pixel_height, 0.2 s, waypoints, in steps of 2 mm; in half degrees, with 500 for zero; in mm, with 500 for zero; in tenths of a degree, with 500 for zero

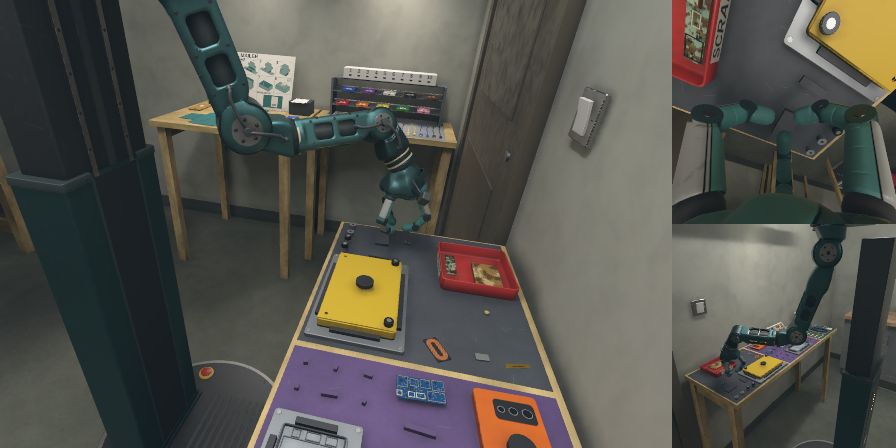R 163 407 737, 0 100 0, -98 0 21, 25, tips 0 -21 137, 18 10 136, -18 10 136. Base. Camera 1305, 3 48 88, 100 -6 0

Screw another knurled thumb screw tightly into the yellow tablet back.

R394229449500500500501t500500500i501500500m500500500 B443500502
